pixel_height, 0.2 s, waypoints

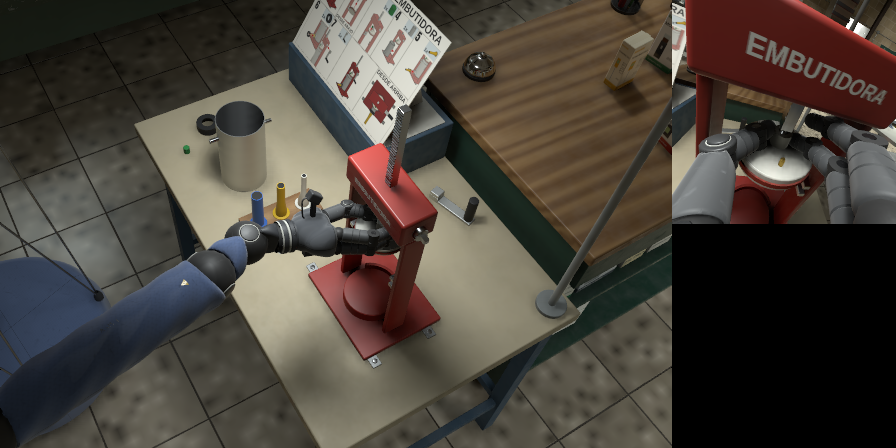R 142 1082 778, 92 18 34, 38 -29 -88, 26, tips 0 -22 180, 15 37 178, -15 17 179. Base. Camera 1387, 4 81 58, 100 -5 0

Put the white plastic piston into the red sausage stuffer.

R381219308500487500485t500509498i500500500m500486494 B500500500
